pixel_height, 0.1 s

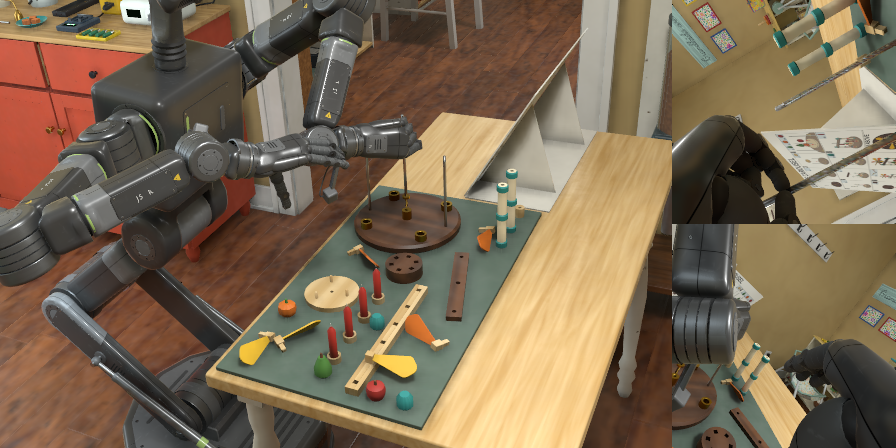R -100 693 1303, 42 86 30, 79 -51 34, 96, tips 15 -12 123, 21 106 124, 4 106 125, -13 107 122, -28 104 102. L 80 742 1546, 42 20 89, -90 -1 43, 0, tips 18 -37 106, 19 -52 108, 7 -45 63, -11 -43 56, -22 -42 51. Base. Camera 955, -4 52 86, 100 8 0

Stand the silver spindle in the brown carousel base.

R310179262 L405140206t501496499i501506496m500500500r500500500l500500500
